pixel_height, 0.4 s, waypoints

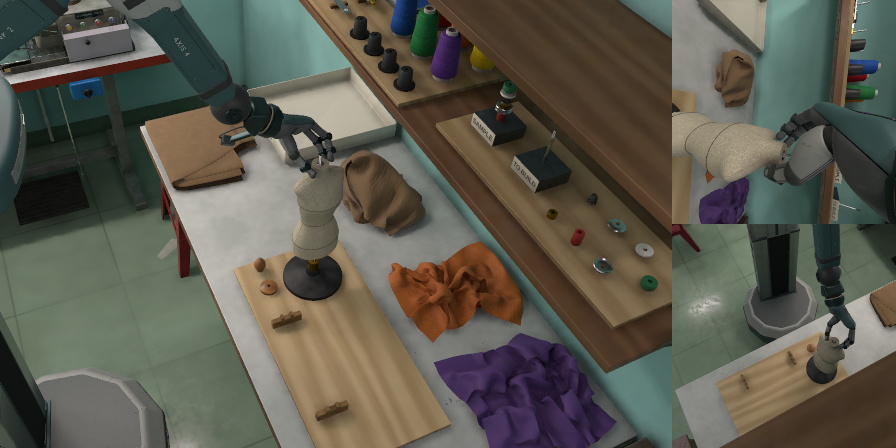R 28 940 1039, 58 74 -35, 52 0 85, 40, tips 15 18 124, 24 74 126, 6 73 125. Camera 1317, 5 73 68, 100 -7 0

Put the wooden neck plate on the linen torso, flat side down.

R318162378500500500516t500492500i500509500m500510500
